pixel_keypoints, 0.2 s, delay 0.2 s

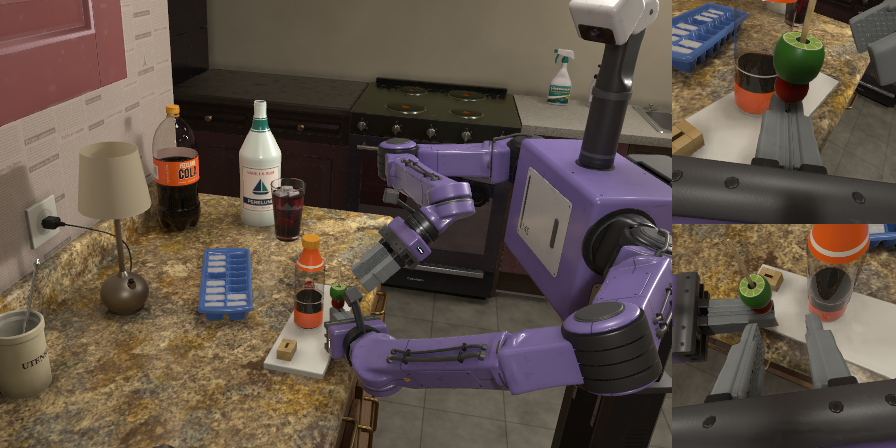R 52 96 1137, -76 65 3, -32 -41 86, 38. L 3 167 1122, -30 -21 93, 95 -8 29, 3. Base. Camera 701, 5 -91 -42

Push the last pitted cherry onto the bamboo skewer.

R545508585506579584495557584 L523674500505634500496637501 B500500500
